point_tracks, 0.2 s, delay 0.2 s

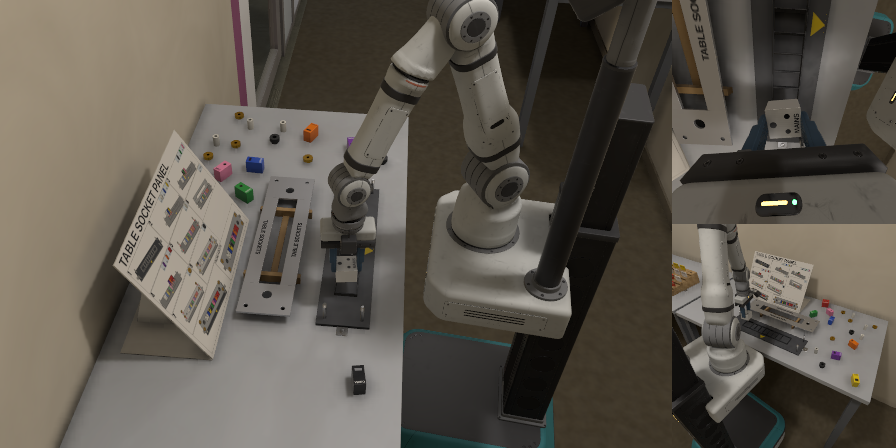R 22 88 1459, -2 74 68, 100 -2 5, 44. Base. Camera 1145, 1 -73 -68
0: (347.0, 222.9, 1.378)
1: (330.6, 264.3, 1.458)
2: (360.1, 263.7, 1.461)
base: (0.000, 0.000, 0.000)

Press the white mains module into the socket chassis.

0: (348.2, 223.0, 1.388)
1: (334.1, 262.9, 1.470)
2: (358.7, 264.8, 1.468)
